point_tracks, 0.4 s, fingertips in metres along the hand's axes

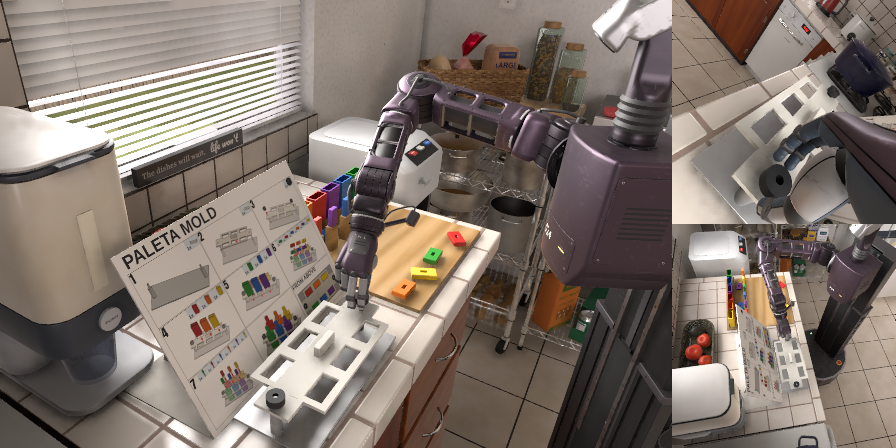R 46 132 931, -3 88 48, -33 45 -83, 35, tips 13 16 105, 20 63 105, 5 64 105, -9 34 55, -18 33 49. Base. Camera 643, 3 -88 -48
0: (363.9, 238.8, 0.873)
1: (364.5, 287.3, 0.953)
2: (355.8, 304.4, 0.908)
3 thumb: (0.013, 0.016, 0.105)
4 index: (0.020, 0.063, 0.105)
5 middle: (0.005, 0.064, 0.105)
6 ring: (-0.009, 0.034, 0.055)
7 little: (-0.018, 0.033, 0.049)
base: (0.000, 0.000, 0.000)

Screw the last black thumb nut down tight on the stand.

0: (364.3, 238.7, 0.873)
1: (368.4, 291.1, 0.943)
2: (352.1, 299.9, 0.919)
3 thumb: (0.013, 0.024, 0.103)
4 index: (0.019, 0.057, 0.105)
5 middle: (0.005, 0.059, 0.104)
6 ring: (-0.009, 0.034, 0.056)
